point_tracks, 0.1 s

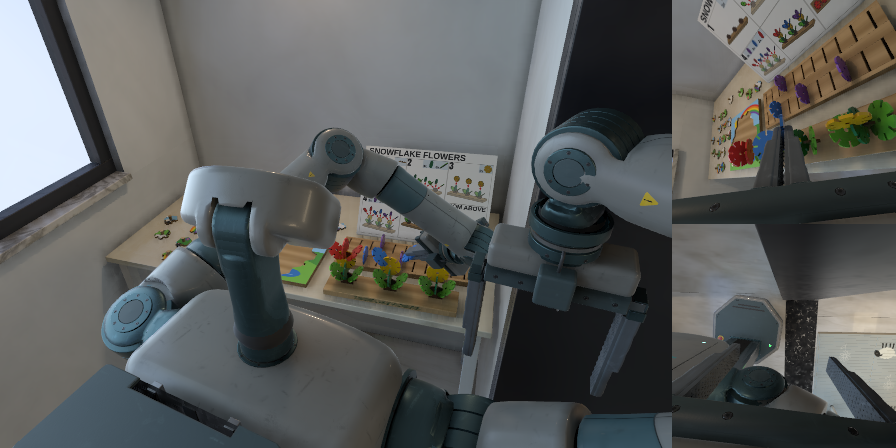R 228 160 514, 5 84 54, 89 20 -40, 128. L 197 75 1124, -34 12 93, 71 68 17, 3. Base. Camera 845, -5 -84 -54
0: (551.6, 280.9, 0.449)
1: (465.7, 340.3, 0.543)
2: (601.4, 381.5, 0.484)
10: (438.0, 249.4, 1.012)
11: (414.8, 255.4, 1.126)
12: (408.6, 249.3, 1.122)
base: (0.000, 0.000, 0.000)

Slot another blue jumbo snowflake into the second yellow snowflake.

0: (551.5, 280.8, 0.449)
1: (465.7, 340.4, 0.543)
2: (601.5, 381.4, 0.484)
10: (432.4, 251.5, 1.020)
11: (409.5, 256.8, 1.133)
12: (404.1, 251.5, 1.130)
